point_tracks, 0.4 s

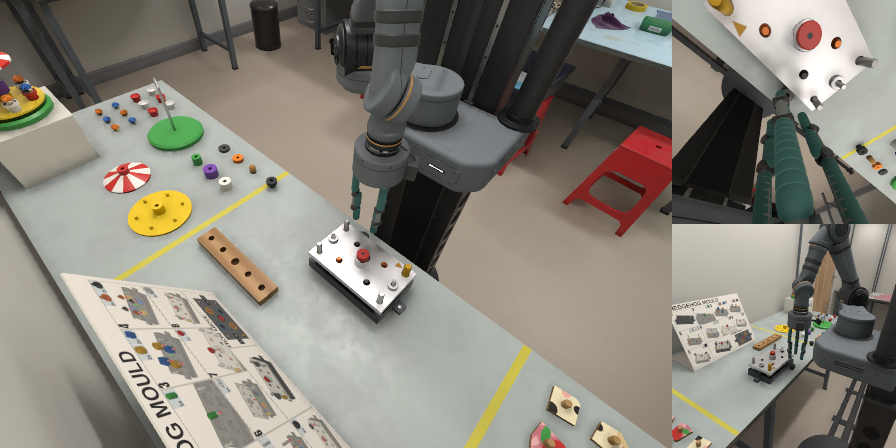R 76 -16 751, -4 63 78, -72 53 -46, 45. Base. Camera 657, 3 -63 -78
0: (375.7, 176.8, 0.658)
1: (378.1, 208.7, 0.766)
2: (358.8, 223.6, 0.736)
base: (0.000, 0.000, 0.000)

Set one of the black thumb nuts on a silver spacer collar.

0: (372.8, 188.7, 0.688)
1: (374.9, 217.3, 0.797)
2: (357.4, 232.8, 0.766)
